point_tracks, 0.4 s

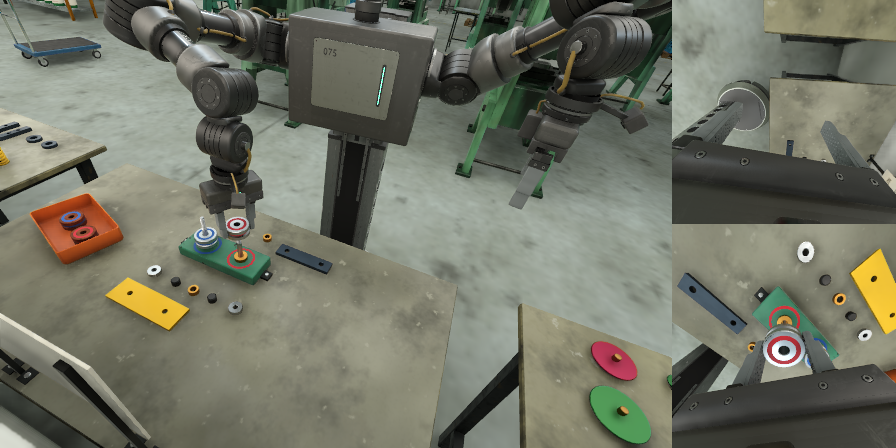R -215 7 704, -10 75 65, -80 33 -50, 51. L 320 -68 548, -10 75 65, -54 51 -67, 110. Base. Camera 612, 10 -75 -65
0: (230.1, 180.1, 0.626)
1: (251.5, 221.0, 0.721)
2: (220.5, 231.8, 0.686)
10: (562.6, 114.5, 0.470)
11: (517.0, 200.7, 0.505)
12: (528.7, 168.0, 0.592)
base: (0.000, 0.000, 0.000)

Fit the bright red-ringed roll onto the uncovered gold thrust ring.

0: (232.4, 200.2, 0.657)
1: (250.7, 237.7, 0.750)
2: (225.3, 247.2, 0.720)
10: (562.6, 114.6, 0.470)
11: (517.0, 200.9, 0.505)
12: (528.7, 168.1, 0.592)
